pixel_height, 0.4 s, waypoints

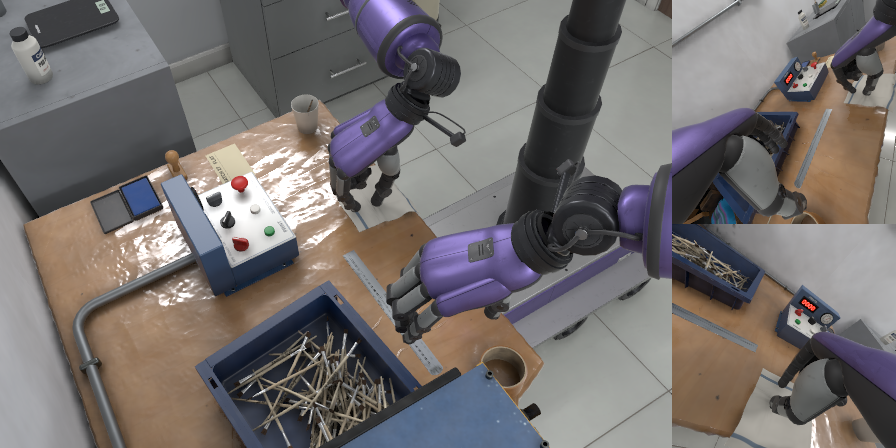R 9 1103 917, 0 100 1, -95 1 -30, 9, tips 28 56 218, 27 106 219, 11 76 130, -17 70 116, -38 69 104. L 152 972 564, 0 100 0, 100 0 -9, 112, tips 26 -13 218, 37 -151 219, 7 -151 219, -22 -152 213, -48 -156 191. Camera 1129, -4 79 61, 100 5 0

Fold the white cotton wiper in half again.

R362203024498492500501t500501500i499504501m500500500r500500500l500500500 L451305157500500500501t500501500i500500500m500500500r500500500l500500500
